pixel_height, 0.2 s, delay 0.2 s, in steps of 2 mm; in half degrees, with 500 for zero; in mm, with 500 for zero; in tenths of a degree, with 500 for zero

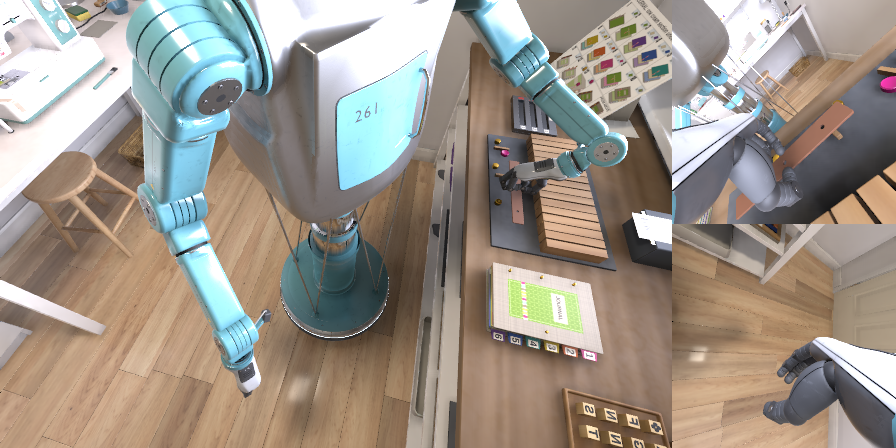R -240 845 122, -49 84 24, 40 46 -79, 40, tips 15 19 125, 21 74 125, 4 75 126. L 498 678 548, 0 100 0, 98 0 -21, 12, tips 17 -28 107, 18 -65 108, 6 -44 64. Base. Camera 1464, 0 84 55, 100 0 0

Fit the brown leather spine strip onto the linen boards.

R239368310500500500501t500499500i500500501m500500500 L520197407499471499488t500499499i501504498m500500500 B500500500
